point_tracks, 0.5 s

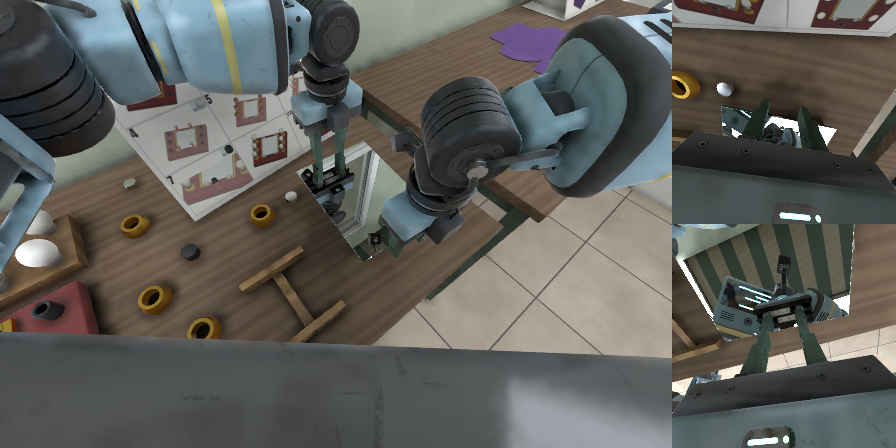R 114 28 404, 0 52 86, 84 -46 28, 40. L -14 -147 508, 0 53 85, 84 -46 28, 40. Base. Camera 1227, 0 -52 -85
0: (431.0, 194.2, 0.301)
1: (391.4, 249.5, 0.395)
2: (420.4, 231.5, 0.412)
10: (326.0, 91.6, 0.406)
11: (340.4, 144.2, 0.516)
12: (314.8, 155.4, 0.499)
base: (0.000, 0.000, 0.000)

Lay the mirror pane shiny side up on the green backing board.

0: (394.9, 216.5, 0.258)
1: (356.7, 266.2, 0.357)
2: (394.6, 252.4, 0.368)
10: (321.4, 92.9, 0.372)
11: (339.8, 152.6, 0.477)
12: (309.3, 160.5, 0.466)
